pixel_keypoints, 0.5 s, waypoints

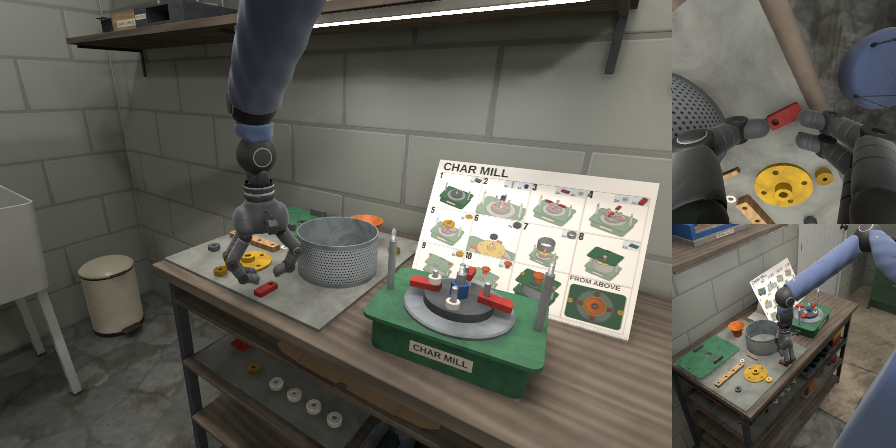R -152 113 804, 0 93 36, -92 14 -38, 31, tips 0 -29 159, 15 25 160, -15 25 160. Base. Camera 433, 1 -94 -35

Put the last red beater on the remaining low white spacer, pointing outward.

R424500500438579483418575517t500501500i500500500m500501500 B500500500
